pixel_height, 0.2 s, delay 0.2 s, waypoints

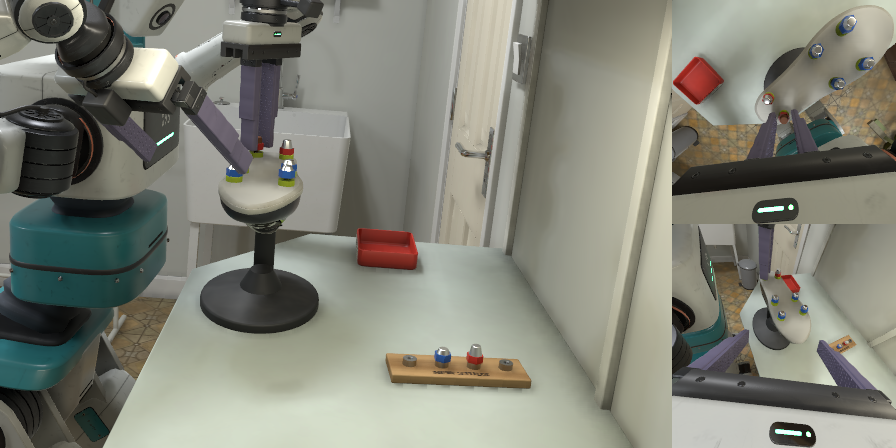R -150 201 939, 42 64 64, 87 -7 -49, 128. L -96 226 1186, 0 100 0, -51 0 -86, 28. Base. Camera 450, 2 28 96, 100 -8 0

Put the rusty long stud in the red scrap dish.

R192153249 L256139225500576500500 B500500500
